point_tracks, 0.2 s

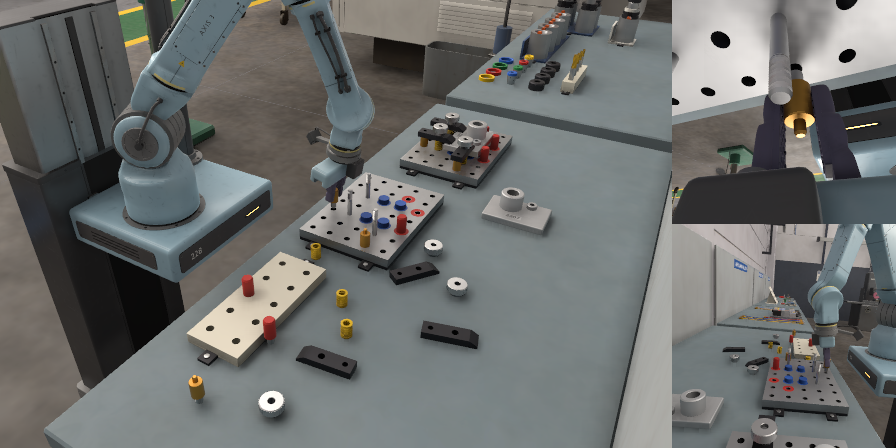R 2 -69 1182, -14 76 63, -59 45 -67, 19. Base. Camera 667, 0 -83 -56
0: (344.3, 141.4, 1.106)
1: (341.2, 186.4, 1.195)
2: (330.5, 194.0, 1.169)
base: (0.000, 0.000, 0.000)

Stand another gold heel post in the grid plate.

0: (343.5, 143.7, 1.109)
1: (338.0, 190.2, 1.191)
2: (332.4, 194.1, 1.178)
